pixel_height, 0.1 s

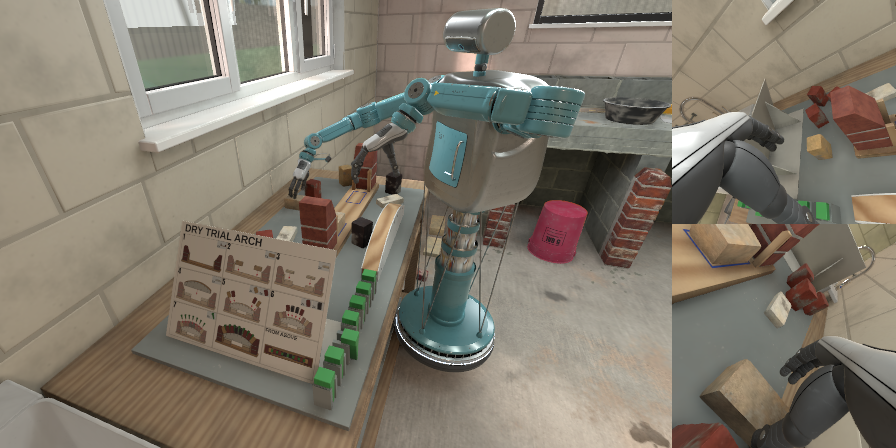R -176 614 1341, -23 97 9, -36 0 -93, 71, tips 15 4 125, 21 89 126, 4 89 125. L 101 345 855, 0 100 0, 97 0 25, 96, tips 15 12 123, 21 -106 124, 4 -106 125. Base. Camera 709, -1 50 86, 100 2 0

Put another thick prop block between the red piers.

R298195072500499501499t500501500i500500500m500499500 L375174364 B500500500
